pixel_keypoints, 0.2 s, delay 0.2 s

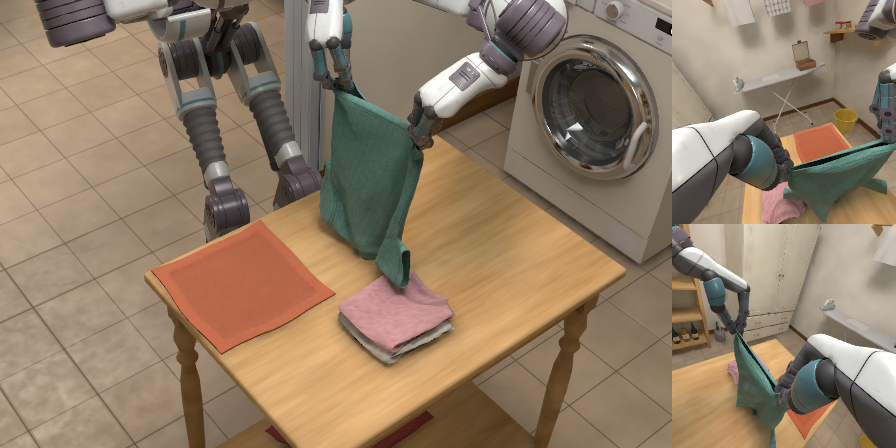R 14 -257 1704, 24 79 57, -29 62 -73, 0, tips 20 52 153, 30 63 155, 4 59 153. L 146 -149 1583, -25 57 78, 73 -43 54, 0, tips 22 -52 153, 31 -66 155, 8 -58 153. Base. Camera 2073, 3 -75 -66

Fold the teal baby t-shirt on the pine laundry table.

R507215526522299525519308525t506538481i498473486m503490494 L623309530602380526595387526t504462481i497528486m499509495
